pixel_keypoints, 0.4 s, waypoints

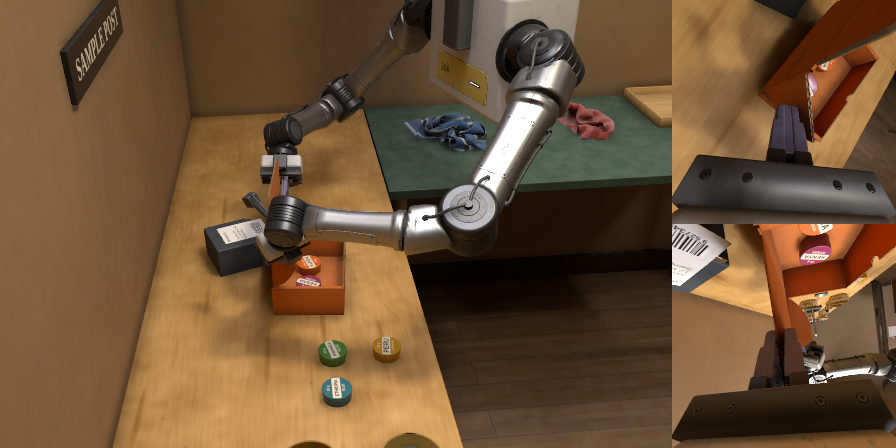R -130 -59 1676, -1 92 -39, 100 0 -3, 6. L -112 60 1466, -12 38 92, 85 -43 30, 0. Base. Camera 985, -2 -86 -51

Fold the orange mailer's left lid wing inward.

R460397500447462500455464501 L470521515466541516455549514 B500500500
